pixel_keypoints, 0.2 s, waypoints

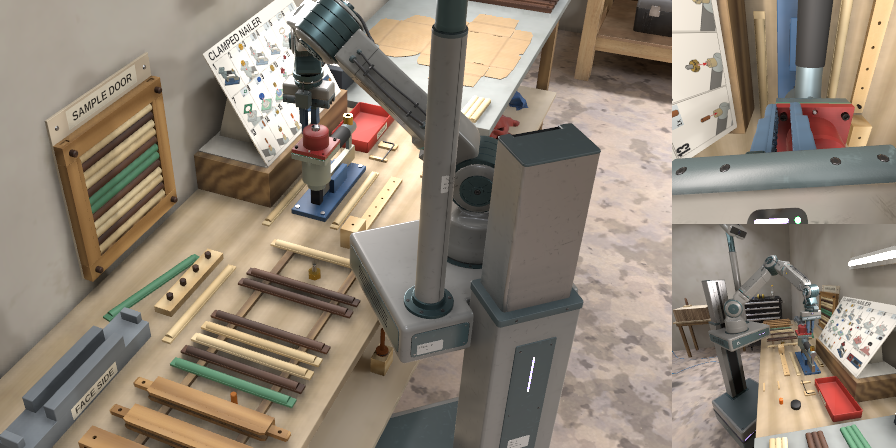R -61 -222 1970, 1 81 59, 95 19 -27, 13. Base. Camera 1179, -1 -81 -59

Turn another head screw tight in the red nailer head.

R471288500466358497479356503 B500500500
